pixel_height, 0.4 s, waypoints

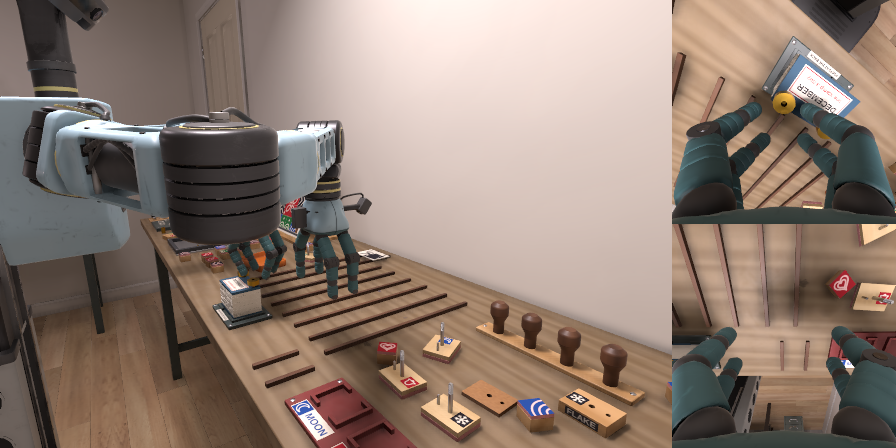R -26 231 627, -1 100 0, 51 1 -86, 94, tips 19 -55 131, 19 55 131, -19 55 131, -19 -55 131. L -168 259 771, 0 100 0, -90 0 43, 37, tips 19 24 130, 19 -30 132, -19 -23 131, -19 23 131. Base. Camera 357, -1 22 98, 100 4 0

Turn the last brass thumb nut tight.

R324276126500500500501t500500500i500500500m500500500r500500500 L249267099500384500493t500500500i500506499m500499500r500501500 B500500500
